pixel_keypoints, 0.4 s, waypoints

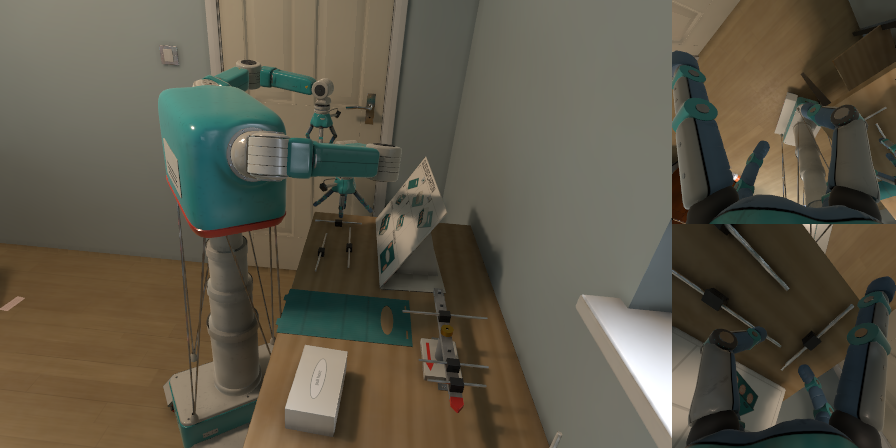R 22 -47 1504, -6 87 48, 14 -47 87, 54, tips 0 -34 123, 95 0 110, 0 33 123, -96 0 109. L -60 -312 1712, -6 87 48, 100 5 3, 54, tips 0 34 123, 96 0 109, 0 -34 123, -95 0 110. Base. Camera 780, 5 -87 -49

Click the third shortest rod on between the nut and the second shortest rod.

R506432545504486542505470546t500501500i502500499m500500500r500500500 L485335500t500500500i500500500m500500500r498500498 B500500500
